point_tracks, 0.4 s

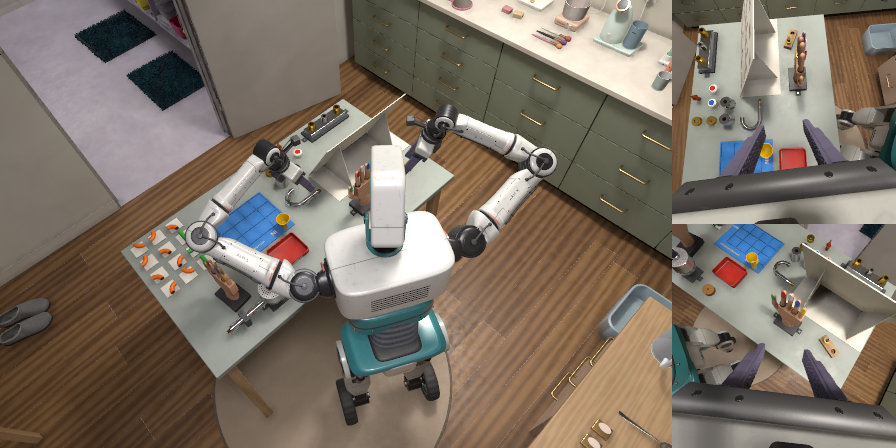R 238 -204 1582, -32 40 86, 34 -80 50, 70. L -114 -141 1580, 33 25 91, 74 53 -42, 70. Base. Camera 1526, -7 -55 -83
0: (422.2, 143.2, 1.479)
1: (401.7, 172.6, 1.559)
2: (408.7, 153.1, 1.604)
10: (286.1, 168.5, 1.471)
11: (310.8, 187.8, 1.561)
12: (292.0, 174.8, 1.599)
base: (0.000, 0.000, 0.000)

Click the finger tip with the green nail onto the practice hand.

done
